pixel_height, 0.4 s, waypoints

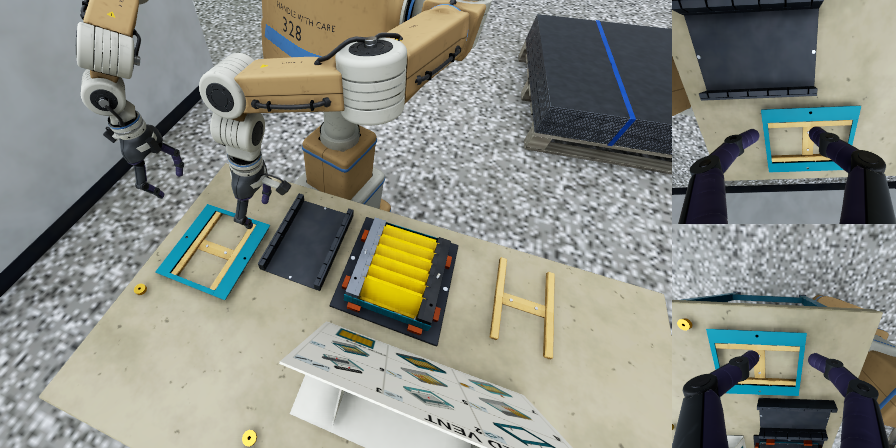R -398 587 526, 8 100 -3, 36 0 93, 55, tips 0 -36 146, 0 35 146. L -178 587 440, -8 100 3, -36 0 -93, 55, tips 0 36 146, 0 -36 147. Base. Camera 740, 0 82 57, 100 1 0

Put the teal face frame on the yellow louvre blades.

R178196094500500500501t500500500i500500500 L261225094500500500500t500500500i500500500 B500500500
